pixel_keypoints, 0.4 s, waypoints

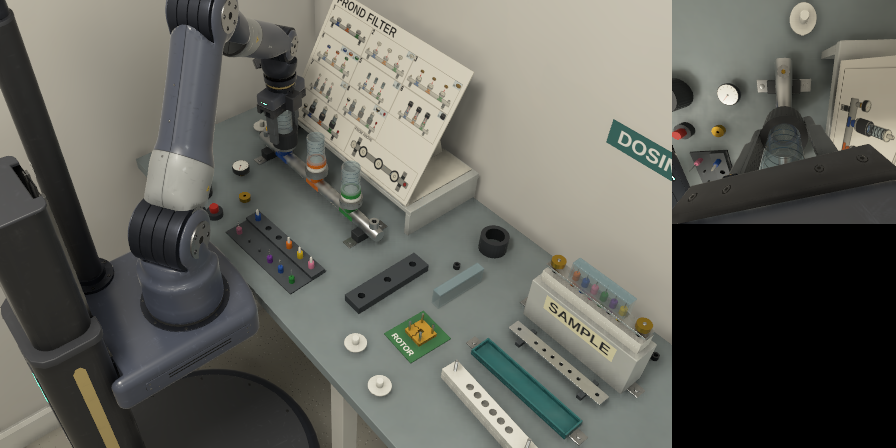R -117 -209 1621, 1 71 70, 59 -57 57, 57. Base. Camera 1892, -1 -71 -70

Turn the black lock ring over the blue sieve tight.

R443295499431362513463361487 B500500500
